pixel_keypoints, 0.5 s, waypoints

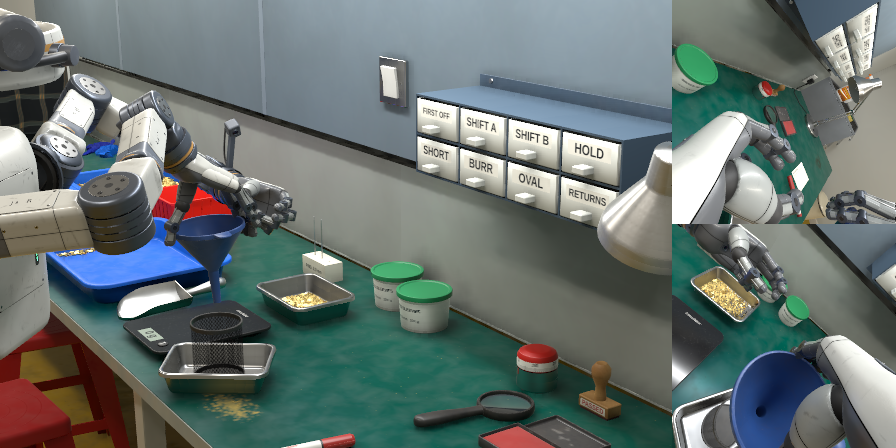R -191 15 1706, 1 96 28, 80 -17 57, 96, tips 16 -21 118, 21 106 124, 4 106 124, -12 105 122, -28 103 103. L -118 -26 1856, 2 27 -96, -97 -23 -8, 27, tips 14 -26 124, 24 -68 126, 6 -68 125, -10 -40 66, -21 -39 60. Camera 722, -2 -96 -28

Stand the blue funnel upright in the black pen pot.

R372400501342524501406505500t500509504i500488504m500495502r500495500l500497502 L431450500413470500443481500t500500500i500501500m500500500l500500500
